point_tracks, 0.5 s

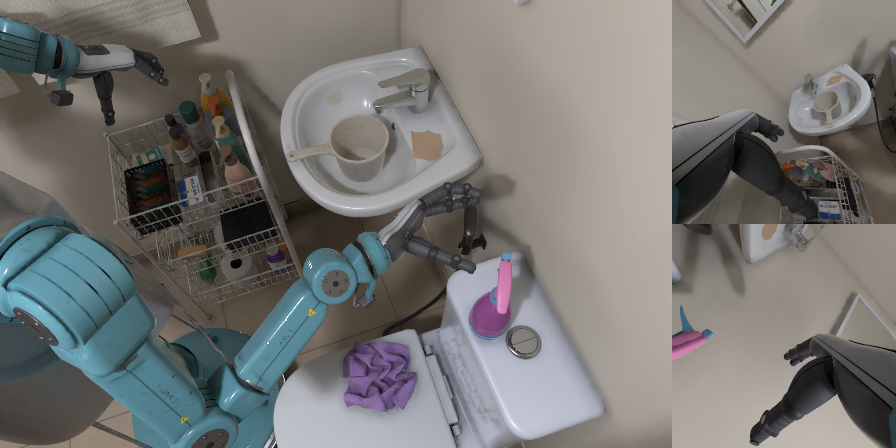R 201 10 790, 98 10 -17, 17 -88 45, 96, tips 15 -12 123, 21 106 124, 4 106 125. L -354 -222 933, 10 47 88, -68 68 -29, 96, tips 15 12 123, 21 -106 124, 4 -106 125. Camera 1396, -10 -47 -88
0: (389.1, 221.7, 0.811)
1: (466.7, 265.2, 0.764)
2: (471.0, 196.9, 0.817)
3: (0.015, -0.012, 0.123)
4: (0.021, 0.106, 0.124)
5: (0.004, 0.106, 0.125)
10: (101.6, 45.9, 0.827)
11: (108.5, 118.0, 0.916)
12: (160.0, 78.0, 0.949)
13: (0.015, 0.012, 0.123)
14: (0.021, -0.106, 0.124)
15: (0.004, -0.106, 0.125)

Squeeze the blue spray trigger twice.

0: (389.4, 237.4, 0.858)
1: (462.6, 279.2, 0.811)
2: (466.9, 213.7, 0.864)
10: (118.3, 70.5, 0.876)
11: (123.2, 137.0, 0.964)
12: (171.8, 98.4, 0.998)
